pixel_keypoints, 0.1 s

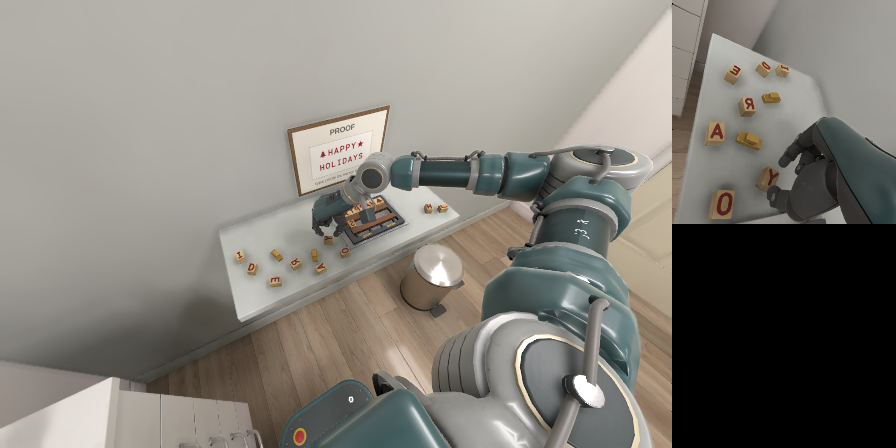R -20 24 613, 1 64 77, -100 -3 4, 13, tips 15 27 124, 15 67 126, 6 44 74, -10 40 66, -21 39 59. Camera 1381, 0 -64 -77

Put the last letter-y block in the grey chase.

R490466504499513503485512504t500498500i500501499m500500500l500500500
